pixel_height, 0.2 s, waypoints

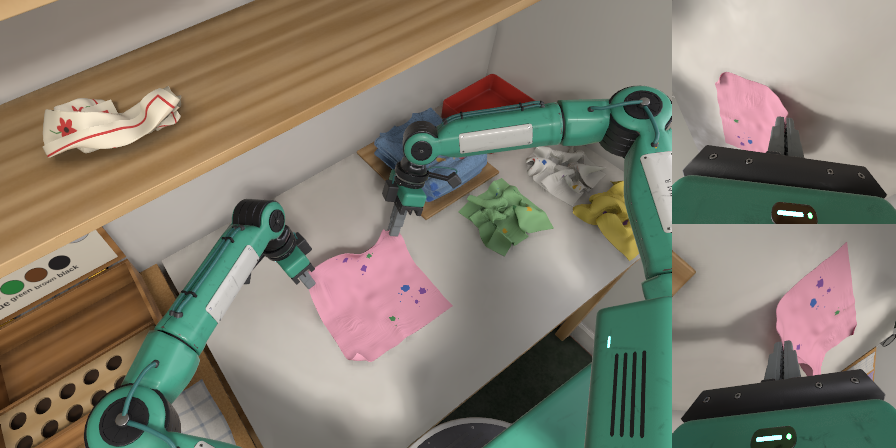R 72 848 583, -25 90 -36, 18 -32 -93, 3. L -115 849 462, 31 95 -9, -55 25 79, 2. Base. Camera 938, -5 81 58, 100 7 0

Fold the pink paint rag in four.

R385226068497506492498 L302277067498500500498 B500500500
